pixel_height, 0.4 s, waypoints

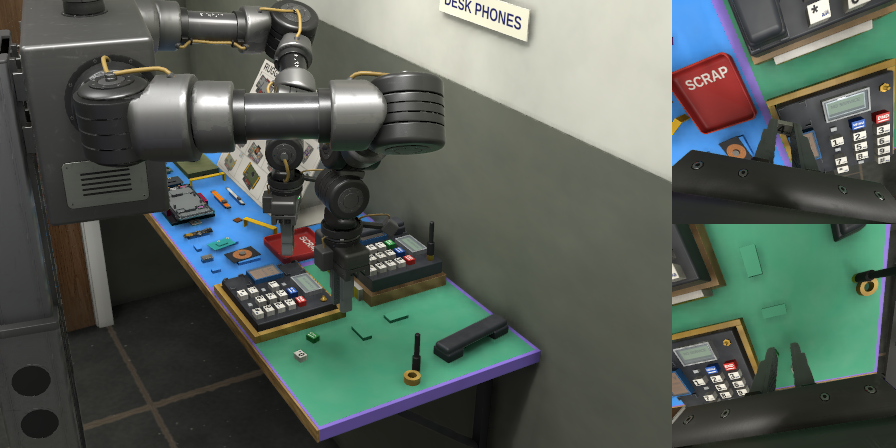R 6 793 1265, 0 100 0, 48 0 -88, 20. L -98 808 1493, 0 100 0, -7 0 -100, 19. Base. Camera 881, 0 45 89, 100 0 0

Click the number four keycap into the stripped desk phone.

R350310078500468499500 L264267071500453500481 B500500500
